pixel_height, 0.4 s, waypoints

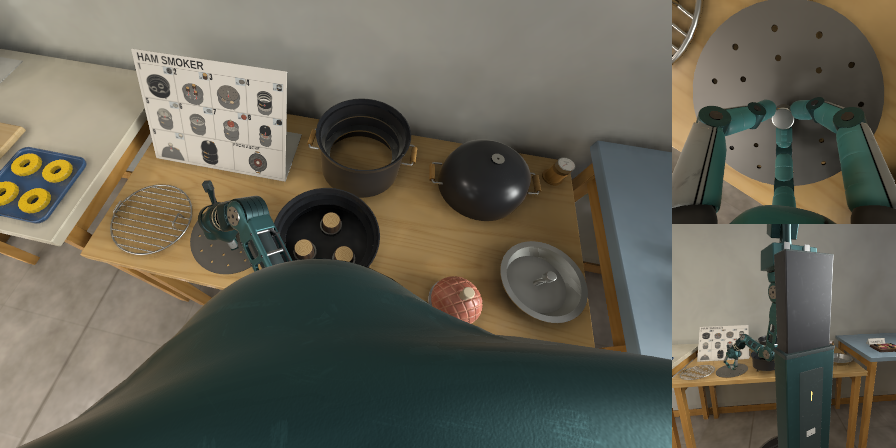R -286 748 352, -18 96 23, 98 20 -6, 19, tips 0 -18 151, 14 8 150, -16 9 151. Base. Camera 776, 0 89 45, 100 0 0

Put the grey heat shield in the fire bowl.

R221215110499507500484t500518491i480488487m522487486 B500500500
